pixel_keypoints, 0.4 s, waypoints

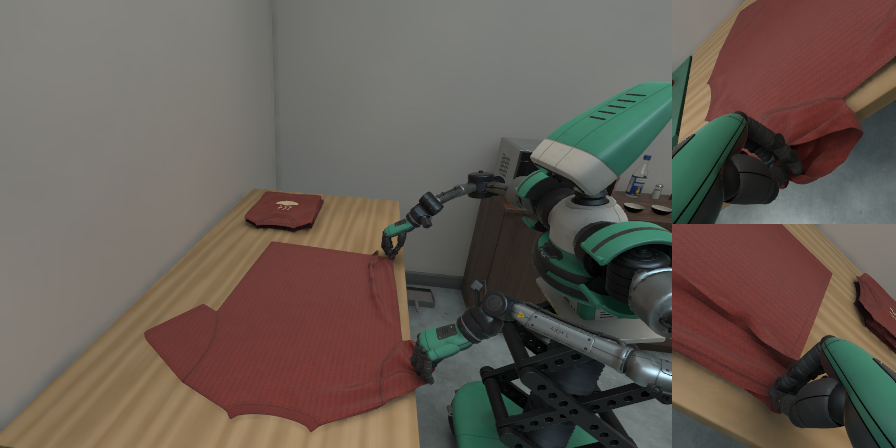R 194 107 1245, -5 91 42, -99 -10 11, 0, tips 16 45 124, 22 52 126, 6 50 125, -13 47 122, -28 49 109. L 207 318 790, -3 90 42, 99 8 -10, 0, tips 15 -56 118, 27 -49 124, 4 -58 126, -13 -48 122, -28 -51 109. Base. Camera 1434, 4 -91 -42

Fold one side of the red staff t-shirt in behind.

R561499499561546499552544500t505535479i496477489m499489493l500501500 L601650500597714500588713500t505481489i492513493m501514493r500500500l500500500 B500500500
